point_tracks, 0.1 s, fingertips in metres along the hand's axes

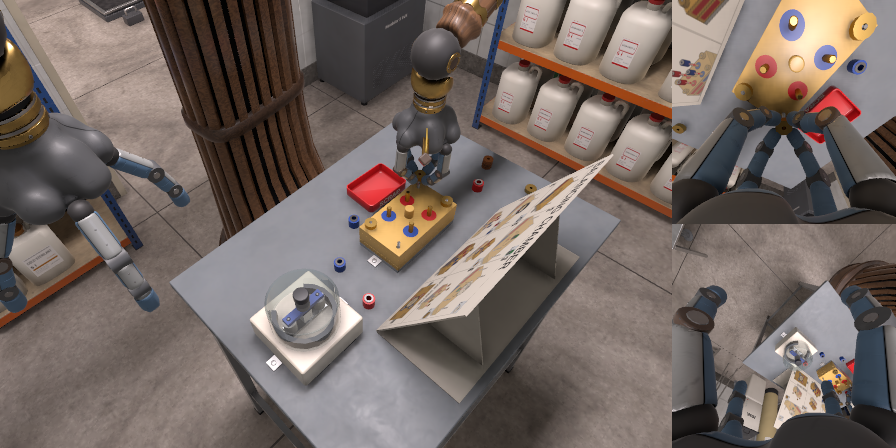R -289 25 569, 5 63 78, 72 -56 41, 195, tips 0 -110 179, 109 0 179, 0 109 179, -109 0 179. L 181 -110 992, 5 62 79, -80 49 -33, 19, tips 0 19 179, 19 0 179, 0 -20 178, -20 0 178. Base. Camera 816, -5 -63 -78
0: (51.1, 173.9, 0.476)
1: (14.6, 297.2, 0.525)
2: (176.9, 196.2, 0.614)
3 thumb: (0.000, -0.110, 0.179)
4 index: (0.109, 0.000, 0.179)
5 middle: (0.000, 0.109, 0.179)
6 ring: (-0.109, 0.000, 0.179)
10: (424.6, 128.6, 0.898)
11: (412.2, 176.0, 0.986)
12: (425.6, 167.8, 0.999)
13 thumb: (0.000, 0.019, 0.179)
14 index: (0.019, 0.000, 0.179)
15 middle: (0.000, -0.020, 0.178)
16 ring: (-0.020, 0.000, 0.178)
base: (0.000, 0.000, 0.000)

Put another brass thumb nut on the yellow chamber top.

0: (51.3, 173.7, 0.476)
1: (14.7, 297.0, 0.525)
2: (177.0, 196.0, 0.614)
10: (424.2, 131.0, 0.902)
11: (414.5, 176.5, 0.992)
12: (422.9, 171.3, 1.001)
13 thumb: (0.000, 0.011, 0.175)
14 index: (0.009, 0.000, 0.173)
15 middle: (0.001, -0.008, 0.172)
16 ring: (-0.009, 0.000, 0.173)
